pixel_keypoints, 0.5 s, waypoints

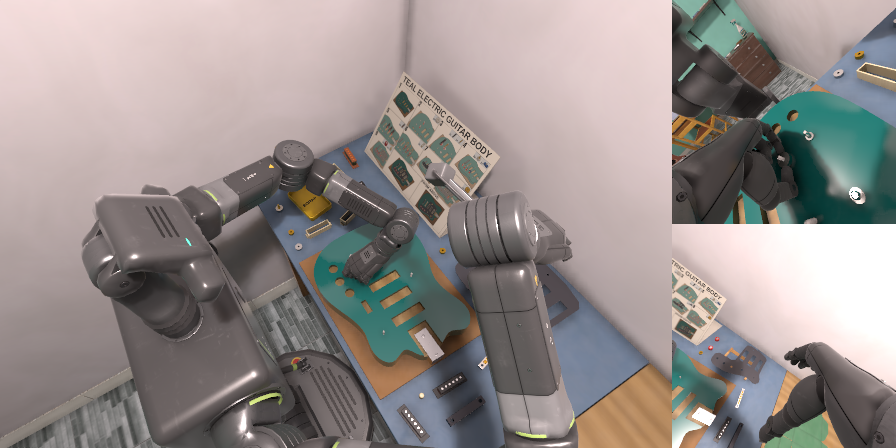R 254 52 598, 9 54 84, 86 -47 21, 96, tips 15 -12 123, 21 106 124, 4 106 125, -13 107 122, -28 104 102. L 74 136 1124, 9 54 84, 92 -36 14, 11, tips 18 -28 106, 18 -65 108, 7 -45 62, -10 -42 56, -22 -41 51. Base. Camera 1890, -9 -54 -84

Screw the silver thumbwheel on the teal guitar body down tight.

R697483500 L524537490529560497523577485t499503500i499496500m500502509r500501506l500502505 B500500500
